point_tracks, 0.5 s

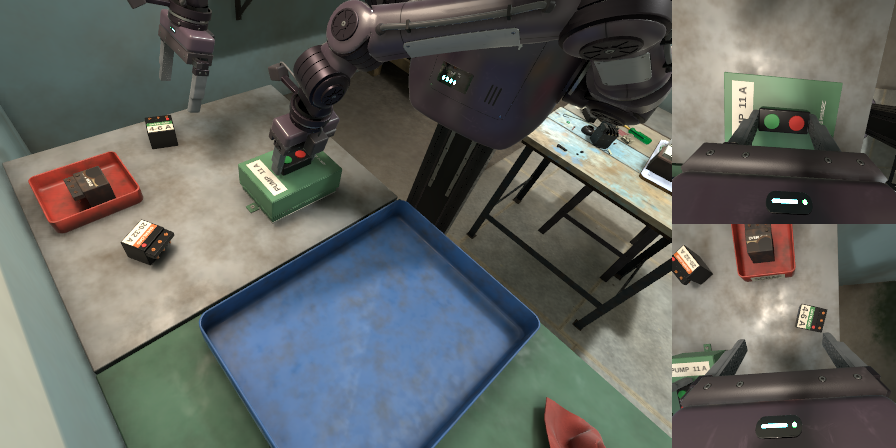R -297 -256 708, -36 73 58, -63 -65 42, 110. L -81 -122 721, -29 44 85, 76 -43 48, 68. Base. Camera 1371, 13 -63 -77
0: (186.9, 22.6, 0.639)
1: (194.7, 106.0, 0.681)
2: (163.4, 71.9, 0.735)
10: (307.0, 117.3, 0.619)
11: (310.9, 152.1, 0.742)
12: (273.8, 167.8, 0.700)
base: (0.000, 0.000, 0.000)

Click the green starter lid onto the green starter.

0: (187.0, 22.7, 0.639)
1: (194.7, 106.1, 0.681)
2: (163.5, 72.0, 0.736)
10: (307.0, 117.1, 0.619)
11: (315.1, 150.1, 0.747)
12: (269.1, 169.6, 0.695)
